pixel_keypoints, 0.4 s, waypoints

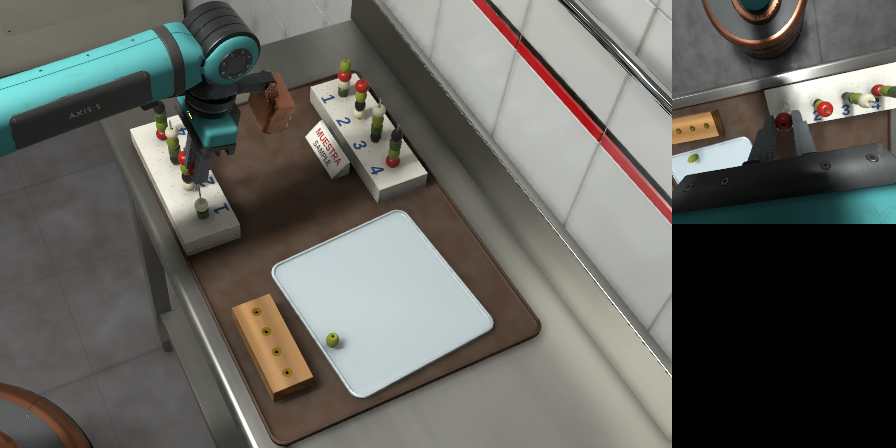R -203 -82 1287, -24 67 71, -46 -72 52, 22. Camera 1132, 5 -61 -79

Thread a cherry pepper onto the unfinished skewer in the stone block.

R374345522367448521358422519
